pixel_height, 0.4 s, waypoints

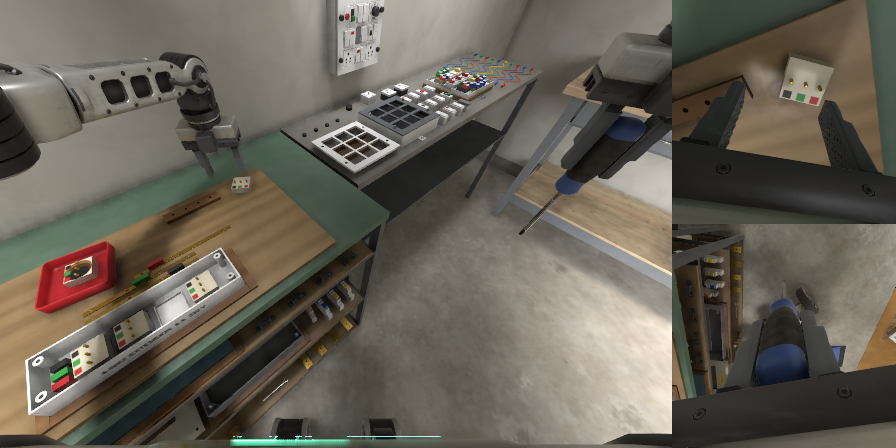R 316 185 253, 0 100 0, 88 0 -47, 29. L -267 372 479, 0 100 0, 99 0 14, 65. Base. Head 0 50. Camera 450, 0 77 64, 100 0 0

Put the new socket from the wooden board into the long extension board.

R587161265500500500471 L224169078500499500500 B500500472 E500500
